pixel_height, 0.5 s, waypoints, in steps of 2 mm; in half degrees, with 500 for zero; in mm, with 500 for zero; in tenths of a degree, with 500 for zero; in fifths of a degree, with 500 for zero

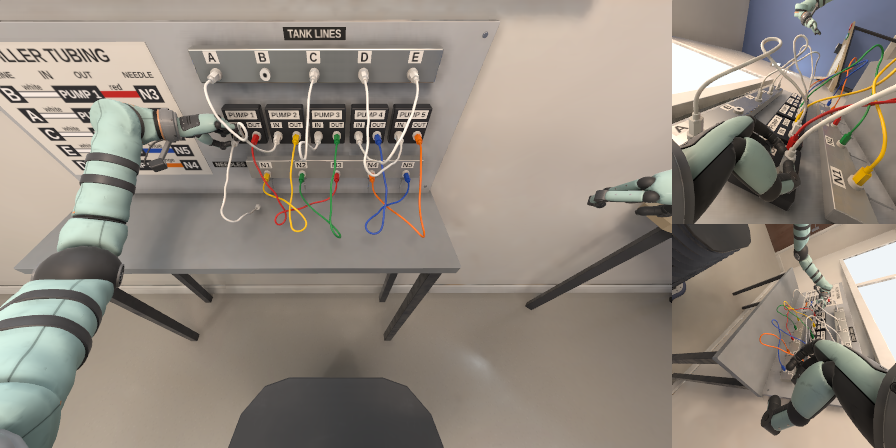R 404 235 225, 12 88 46, -97 -1 26, 26, tips 13 13 91, 13 66 91, 5 37 62. L -241 287 500, 49 75 45, -82 57 -6, 4, tips 14 -27 90, 15 -49 92, 6 -38 53. Base. Head 0 43. Camera 1367, 0 77 64, 100 0 0

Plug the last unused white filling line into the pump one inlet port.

R614208566t500499501m500500500 L234144540500500500496t500494498i501506497m500500500 B500500500
